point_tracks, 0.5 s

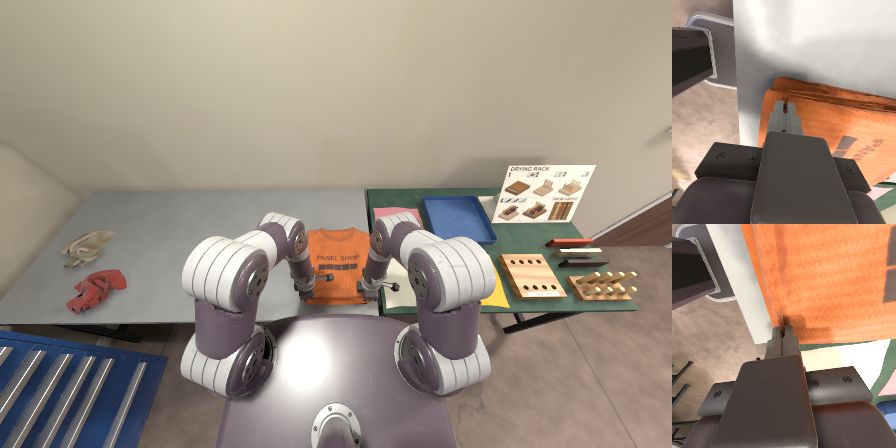R 122 287 904, -1 58 82, -2 -82 58, 5. L -106 283 910, 1 57 82, -2 -82 57, 4. Base. Head 0 54. Camera 1776, 0 -58 -81
0: (369.1, 283.3, 0.806)
1: (365.6, 297.1, 0.897)
2: (365.0, 291.0, 0.911)
10: (305.4, 282.2, 0.811)
11: (309.0, 289.6, 0.917)
12: (308.7, 295.6, 0.903)
base: (0.000, 0.000, 0.000)
head: (-0.002, 0.949)

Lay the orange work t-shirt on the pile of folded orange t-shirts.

0: (368.8, 284.4, 0.806)
1: (365.5, 297.8, 0.898)
2: (365.0, 292.8, 0.910)
10: (305.3, 283.2, 0.811)
11: (308.8, 291.1, 0.915)
12: (308.6, 296.1, 0.904)
